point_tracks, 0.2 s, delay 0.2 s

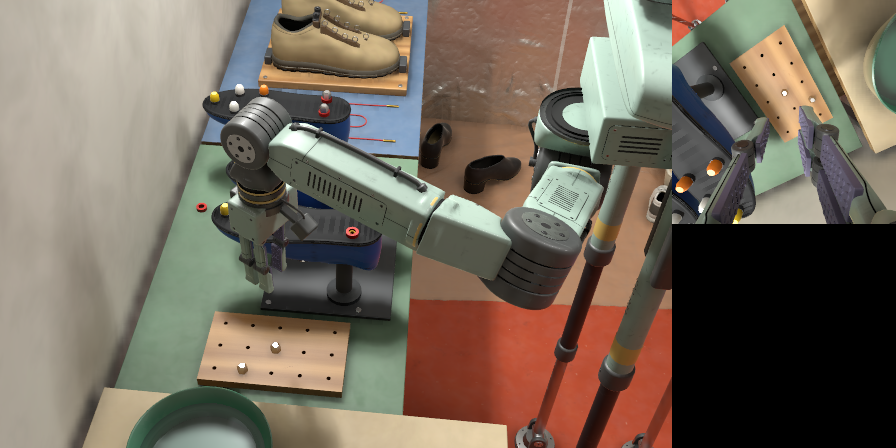R -96 63 1222, 1 71 70, -61 56 -56, 30. Base. Camera 1869, 0 -71 -70
0: (262.6, 206.0, 1.137)
1: (279.5, 256.6, 1.236)
2: (256.5, 277.1, 1.208)
base: (0.000, 0.000, 0.000)

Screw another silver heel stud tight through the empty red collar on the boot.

0: (267.2, 251.6, 1.198)
1: (277.9, 294.3, 1.299)
2: (265.2, 318.6, 1.266)
